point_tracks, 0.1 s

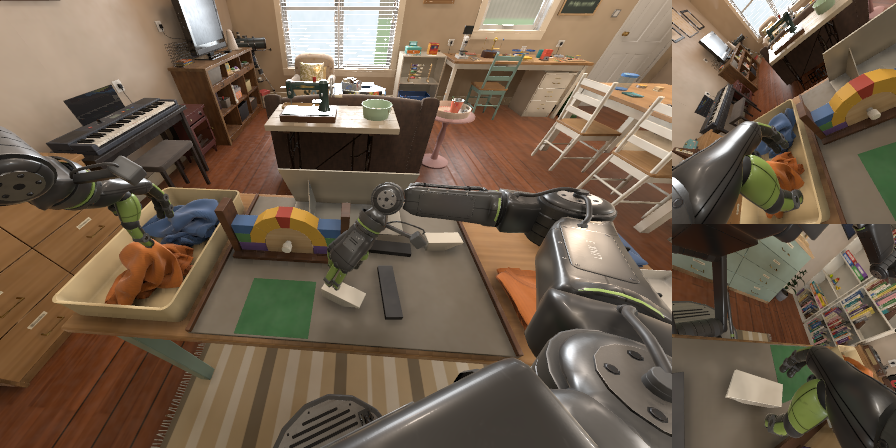R 25 128 567, -11 63 77, -72 49 -49, 63, tips 15 8 124, 24 85 126, 6 86 126, -10 40 66, -21 40 59. L -350 4 437, -2 71 71, 15 70 -70, 62, tips 14 -8 124, 24 -85 125, 6 -85 125, -10 -40 66, -21 -39 60. Base. Head -20 45. Camera 1387, 0 -71 -71
0: (352.8, 247.8, 0.474)
1: (355.9, 264.1, 0.587)
2: (333.1, 283.6, 0.546)
3: (0.015, 0.008, 0.124)
4: (0.024, 0.085, 0.126)
5: (0.006, 0.086, 0.126)
6: (-0.010, 0.040, 0.066)
7: (-0.021, 0.040, 0.059)
10: (113.9, 171.5, 0.352)
11: (146.4, 240.9, 0.408)
12: (163.5, 211.1, 0.466)
13: (0.014, -0.008, 0.124)
14: (0.024, -0.085, 0.125)
15: (0.006, -0.085, 0.125)
16: (-0.010, -0.040, 0.066)
17: (-0.021, -0.039, 0.060)
base: (0.000, 0.000, 0.000)
head: (-0.349, 0.785)

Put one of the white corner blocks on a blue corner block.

0: (350.7, 255.7, 0.485)
1: (350.3, 269.1, 0.601)
2: (332.6, 292.5, 0.552)
3: (0.014, 0.008, 0.124)
4: (0.024, 0.086, 0.126)
10: (113.9, 171.4, 0.352)
11: (146.2, 241.0, 0.408)
12: (163.4, 211.1, 0.466)
15: (0.006, -0.086, 0.125)
17: (-0.021, -0.039, 0.059)
